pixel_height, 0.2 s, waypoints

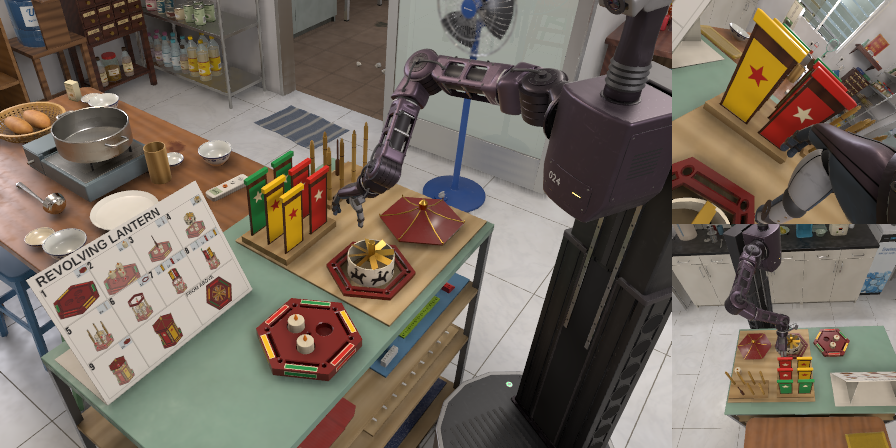R 28 942 1221, -1 100 0, -73 -1 69, 67, tips 12 -1 105, 20 79 106, 6 79 105, -8 34 55, -18 33 50. Base. Camera 1049, 0 62 78, 100 0 0

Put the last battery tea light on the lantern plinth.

R370190090500539500501t500500500i501500499m500501499r500499499l500500500 B500500500
